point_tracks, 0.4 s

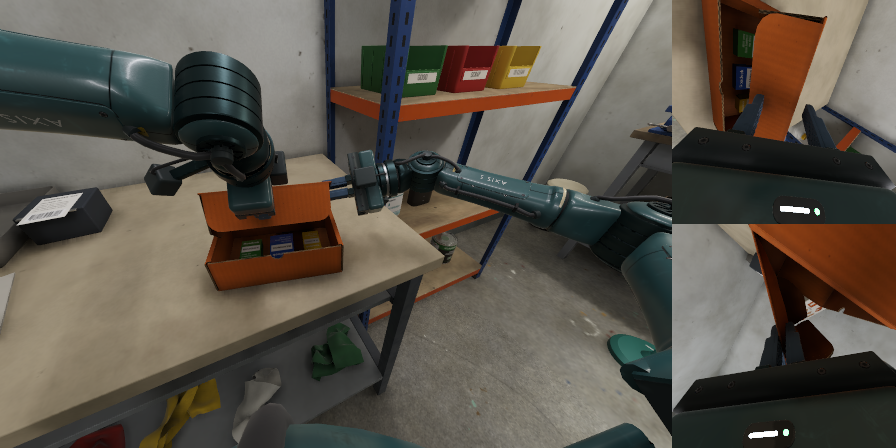R -40 -59 454, -98 19 5, 18 97 -15, 7. L -122 -47 389, -15 20 97, -16 -97 18, 55. Base. Camera 1214, 0 -80 -60
0: (376.1, 180.0, 0.447)
1: (313.1, 185.6, 0.456)
2: (315.4, 199.0, 0.452)
10: (244.8, 161.2, 0.273)
11: (258.4, 173.3, 0.396)
12: (263.3, 216.3, 0.382)
base: (0.000, 0.000, 0.000)

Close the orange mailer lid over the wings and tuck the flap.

0: (378.6, 197.2, 0.447)
1: (315.4, 201.1, 0.452)
2: (317.0, 211.4, 0.454)
10: (250.7, 189.1, 0.292)
11: (262.1, 192.4, 0.414)
12: (266.8, 234.0, 0.401)
